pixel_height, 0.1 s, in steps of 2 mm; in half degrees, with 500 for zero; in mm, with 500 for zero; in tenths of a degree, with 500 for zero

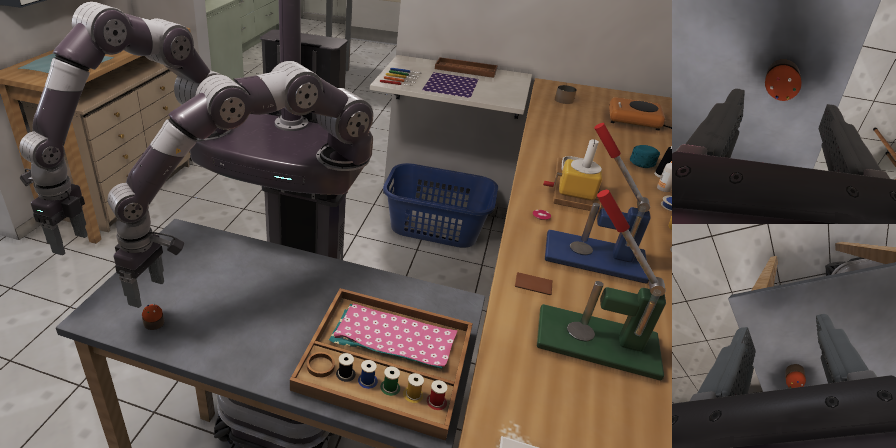R -571 760 1017, 1 100 0, 35 0 94, 60. L -390 830 938, 0 100 0, -35 0 -94, 72. Base. Camera 1783, 2 57 82, 100 -3 0

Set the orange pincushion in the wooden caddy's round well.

R068239512 L146293470 B500500500
